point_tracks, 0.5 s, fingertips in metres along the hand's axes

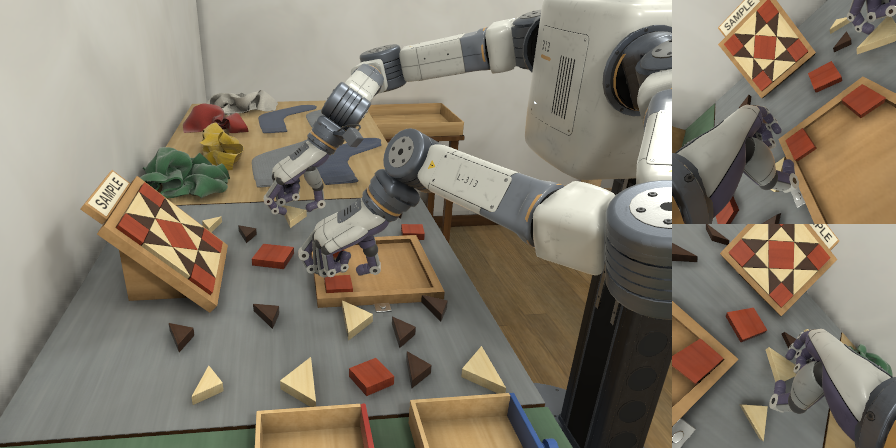R -76 -18 1055, 1 90 43, -96 13 -25, 22, tips 17 21 106, 17 72 108, 6 43 66, -10 40 59, -21 40 53. L 7 80 840, 1 87 49, 100 -1 -1, 29, tips 16 -16 107, 16 -77 108, 6 -44 74, -10 -40 66, -21 -40 58. Camera 475, 0 -90 -43
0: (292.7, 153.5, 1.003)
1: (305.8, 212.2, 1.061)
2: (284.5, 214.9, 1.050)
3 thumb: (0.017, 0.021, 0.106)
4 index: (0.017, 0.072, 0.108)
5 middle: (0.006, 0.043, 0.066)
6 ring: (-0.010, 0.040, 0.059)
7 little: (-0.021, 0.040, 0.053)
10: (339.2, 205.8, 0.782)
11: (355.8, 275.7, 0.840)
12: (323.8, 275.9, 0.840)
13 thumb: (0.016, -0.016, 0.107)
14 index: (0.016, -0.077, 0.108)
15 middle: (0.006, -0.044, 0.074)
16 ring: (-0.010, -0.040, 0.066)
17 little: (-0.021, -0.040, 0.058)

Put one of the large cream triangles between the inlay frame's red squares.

0: (319.9, 167.9, 0.899)
1: (329.0, 233.1, 0.952)
2: (313.2, 234.3, 0.949)
3 thumb: (0.017, 0.026, 0.105)
4 index: (0.018, 0.065, 0.105)
5 middle: (0.006, 0.045, 0.063)
6 ring: (-0.011, 0.041, 0.056)
7 little: (-0.021, 0.041, 0.051)
10: (356.6, 231.1, 0.685)
11: (373.6, 316.2, 0.727)
12: (342.4, 304.8, 0.752)
13 thumb: (0.016, -0.017, 0.107)
15 middle: (0.006, -0.043, 0.075)
17 little: (-0.021, -0.040, 0.060)
